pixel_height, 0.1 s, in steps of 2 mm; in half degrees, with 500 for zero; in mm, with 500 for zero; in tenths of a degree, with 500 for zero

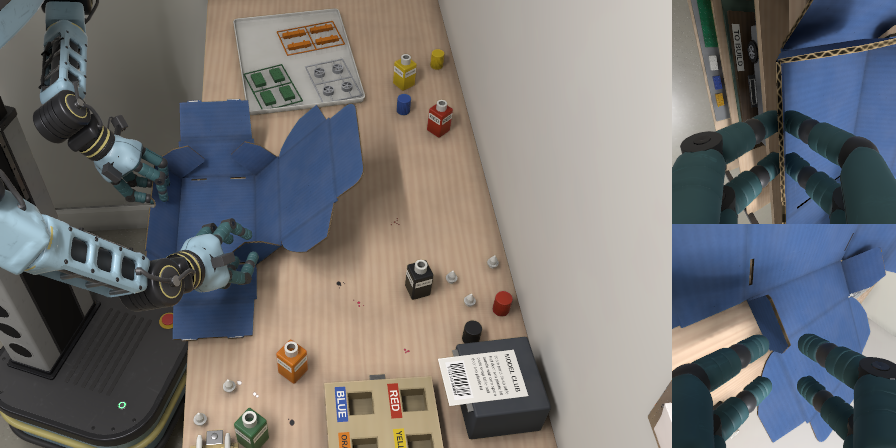R -153 986 777, 43 55 72, -26 -69 68, 20, tips 18 -18 131, 19 18 131, -19 18 131, -19 -18 131. L -313 1039 954, 58 81 2, 81 -58 3, 0, tips 19 5 130, 19 -8 130, -19 -7 131, -19 6 130. Base. Camera 1903, 0 77 64, 100 0 0

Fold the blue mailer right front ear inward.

R213262454493492518494t500502500i500497500m500497500r500503500 L160189432500500500500t500481489i500530479m500533476r500468476 B500500500
